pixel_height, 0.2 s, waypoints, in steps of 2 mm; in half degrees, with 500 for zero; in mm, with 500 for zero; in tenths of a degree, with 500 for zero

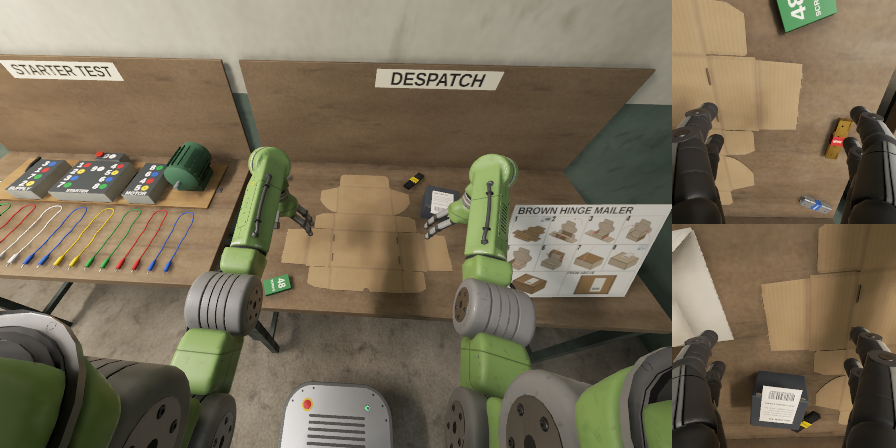R 353 628 444, 2 100 7, -99 2 11, 126, tips 18 -74 147, 18 74 147, -18 74 147, -18 -74 147. L -152 627 467, -1 100 5, -100 -1 4, 126, tips 18 74 147, 18 -74 147, -18 -74 147, -18 74 147. Base. Camera 1567, 0 80 61, 100 0 0

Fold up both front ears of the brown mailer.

R456235470493495494500t500500500i500500500m500500500r500500500 L281228470496501508500r500500500
